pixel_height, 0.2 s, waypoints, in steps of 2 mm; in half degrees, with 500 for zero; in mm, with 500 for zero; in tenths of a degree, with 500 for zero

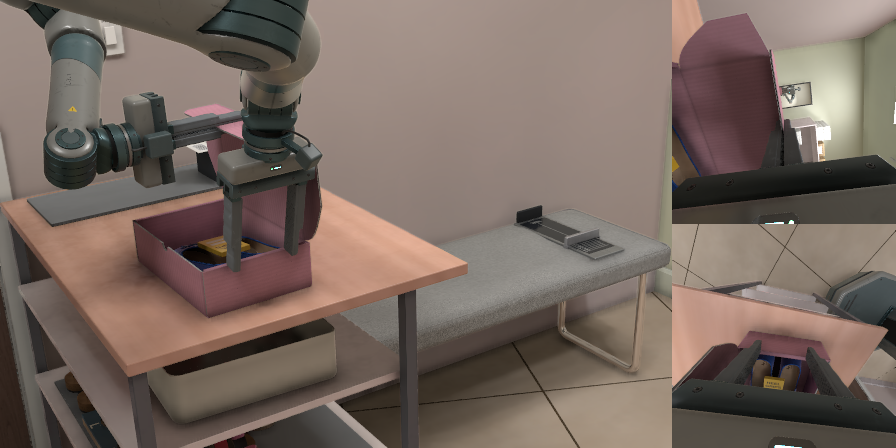R -129 504 1219, -13 97 19, -83 0 -55, 83. L -169 345 1366, 85 -3 53, -2 -100 -1, 2. Base. Camera 1331, -2 36 93, 100 5 0

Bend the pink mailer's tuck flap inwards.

R262260407497500498501 L236122491511498482498
